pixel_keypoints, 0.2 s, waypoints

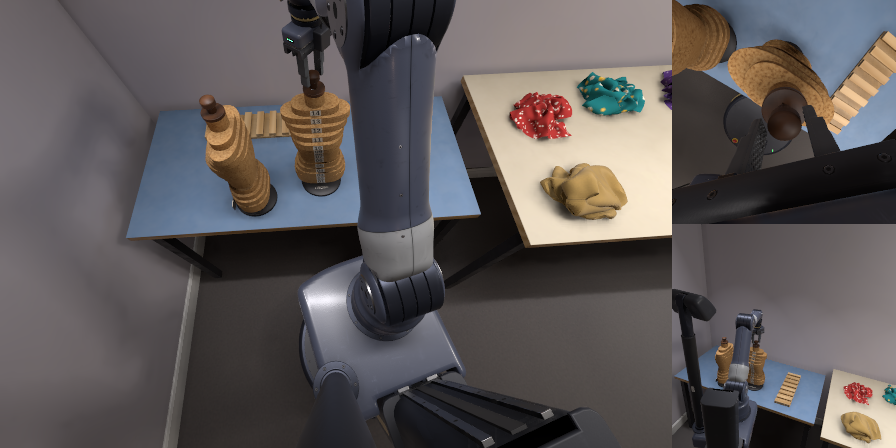R -56 -354 649, 0 43 90, 58 -74 35, 42. Base. Camera 876, 0 -42 -91

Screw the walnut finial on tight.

R471194500478290498472264503 B500500500
